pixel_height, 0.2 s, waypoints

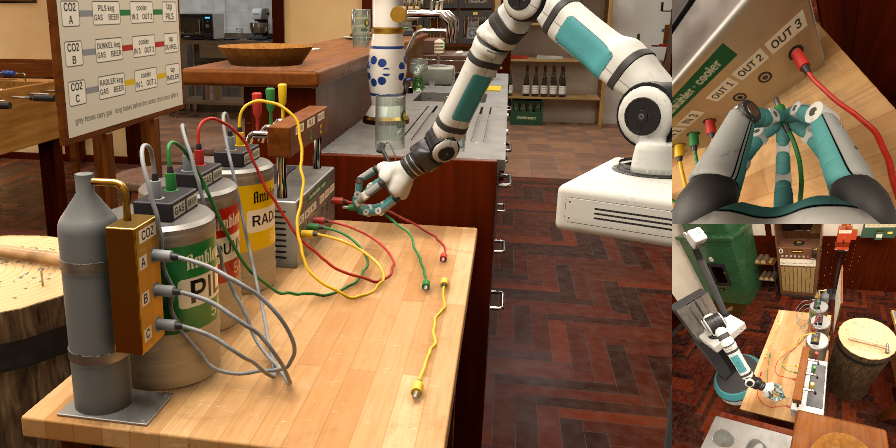R 58 472 1859, -75 63 17, 62 77 -14, 10, tips 0 -12 143, 12 -4 144, 10 10 144, -9 10 144, -11 -4 144. Base. Camera 547, 0 27 96, 100 0 0

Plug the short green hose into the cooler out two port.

R354205073501498501490t500508495i484505490m489488491r511487490l515505490 B500500500
